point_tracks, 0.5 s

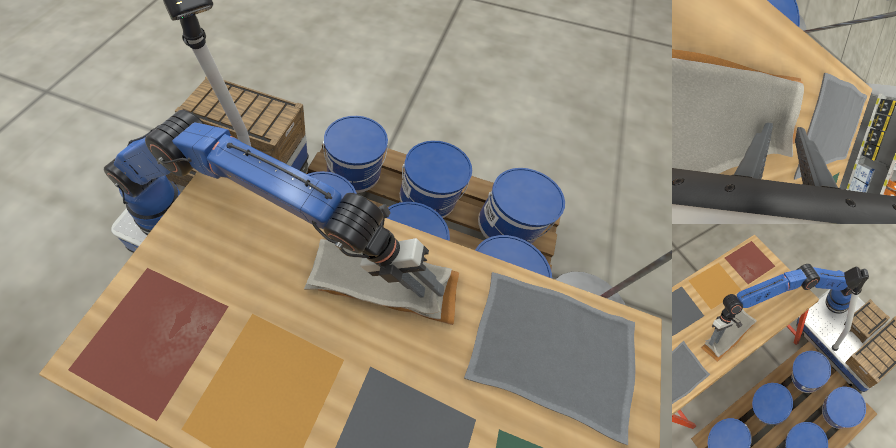R 206 146 884, 64 54 55, 72 -17 -67, 36. Camera 1711, 1 -52 -86
0: (398.5, 262.5, 0.818)
1: (417.4, 289.6, 0.903)
2: (439.8, 288.1, 0.865)

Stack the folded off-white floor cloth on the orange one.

0: (372.2, 226.1, 0.787)
1: (388.6, 258.3, 0.879)
2: (417.4, 255.2, 0.834)
